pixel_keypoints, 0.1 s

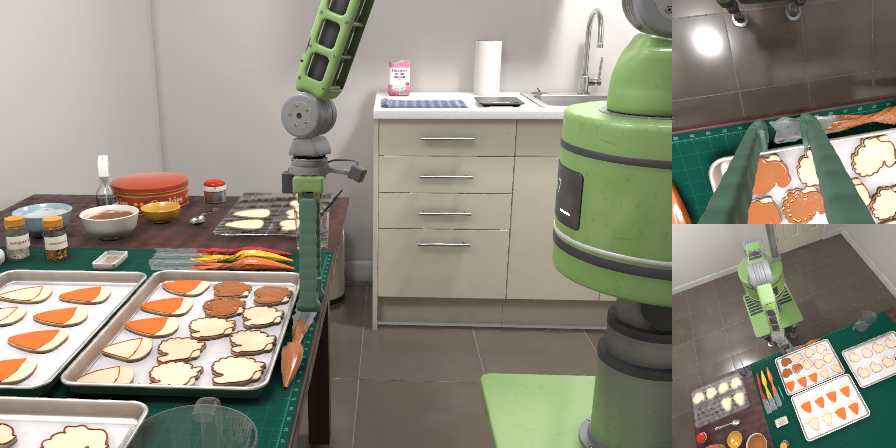R -45 127 1287, 0 98 20, -8 20 -98, 50. Camera 517, -1 -96 -28

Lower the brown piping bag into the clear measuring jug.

R473511501476601501472618501
